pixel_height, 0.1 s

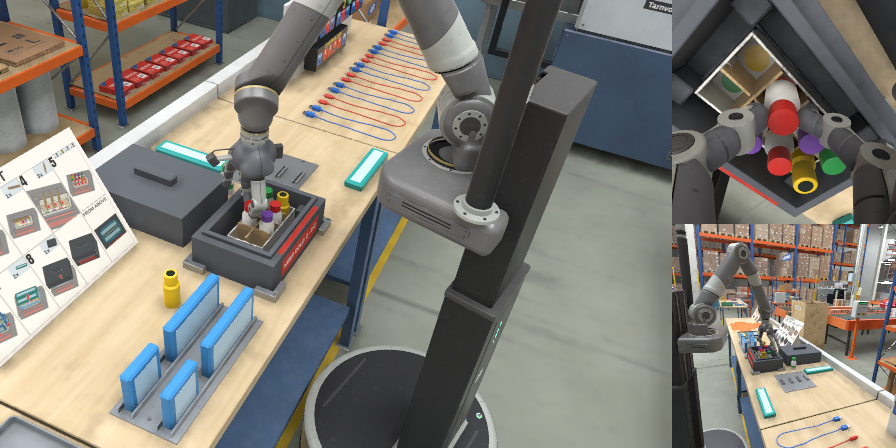R -99 834 1117, -2 100 3, -39 -4 92, 21, tips 0 -24 175, 30 96 176, 0 20 177, -30 95 176. Base. Camera 965, 7 61 79, 99 -12 0

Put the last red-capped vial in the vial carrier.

R250204125500500500485t500509497i500500500m500489496r500500500 B500500500
